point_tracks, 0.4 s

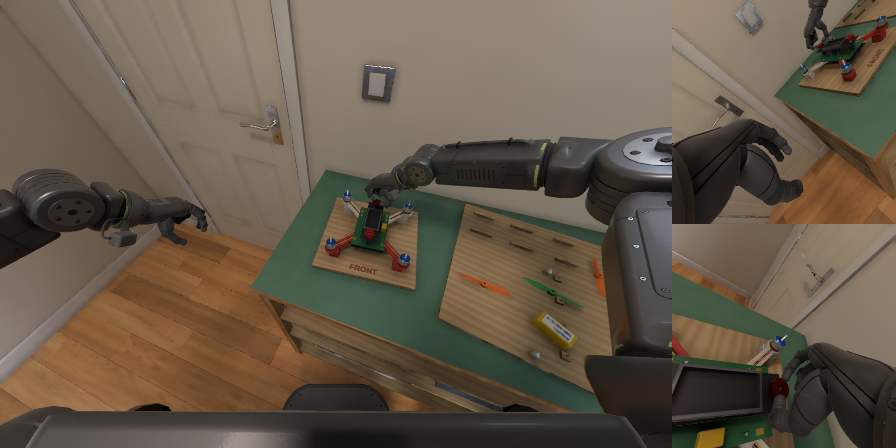R 122 -63 660, 1 65 76, -63 -58 51, 10, tips 13 23 91, 17 54 92, 6 37 57, -8 34 51, -17 33 46. L -315 21 490, 0 64 77, -50 67 -56, 32, tips 13 -17 104, 20 -62 105, 5 -62 105, -8 -34 55, -18 -32 50. Base. Head 0 50. Camera 561, 0 -64 -77
0: (382.6, 167.6, 0.569)
1: (380.2, 204.5, 0.653)
2: (372.9, 199.1, 0.668)
3: (0.013, 0.023, 0.091)
4: (0.017, 0.054, 0.092)
5: (0.006, 0.037, 0.057)
6: (-0.008, 0.034, 0.051)
7: (-0.017, 0.033, 0.046)
10: (157.5, 191.4, 0.398)
11: (180.2, 241.0, 0.475)
12: (200.8, 224.5, 0.504)
13: (0.013, -0.017, 0.104)
14: (0.020, -0.062, 0.105)
15: (0.005, -0.062, 0.105)
16: (-0.008, -0.034, 0.055)
17: (-0.018, -0.032, 0.050)
base: (0.000, 0.000, 0.000)
head: (0.002, 0.871)

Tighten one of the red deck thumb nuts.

0: (383.2, 168.3, 0.568)
1: (376.4, 204.8, 0.653)
2: (376.5, 200.1, 0.666)
3: (0.016, 0.038, 0.084)
4: (0.018, 0.039, 0.084)
5: (0.006, 0.037, 0.054)
6: (-0.008, 0.034, 0.049)
7: (-0.017, 0.033, 0.044)
10: (157.6, 191.4, 0.398)
11: (180.3, 240.9, 0.476)
12: (200.8, 224.4, 0.505)
14: (0.020, -0.061, 0.105)
16: (-0.008, -0.034, 0.056)
17: (-0.018, -0.032, 0.049)
